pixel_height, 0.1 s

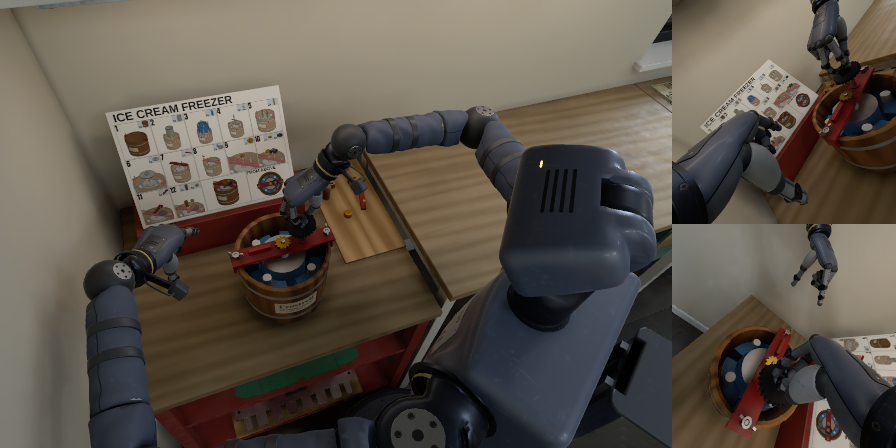R -30 784 632, 0 100 0, -93 0 -38, 0, tips 19 44 121, 25 52 124, -1 62 127, -10 43 56, -22 42 51. L -266 766 511, 8 94 33, -23 34 -91, 68, tips 15 10 123, 15 -103 124, 6 -43 75, -10 -41 66, -22 -40 59. Base. Camera 1063, 5 78 62, 100 -6 0

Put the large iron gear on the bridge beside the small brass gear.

R301221277500500500500t500524487i496488494m506479489r500499500l501499501 L185255297500500500499t500499500m500501501r500500500l500500499 B500500500
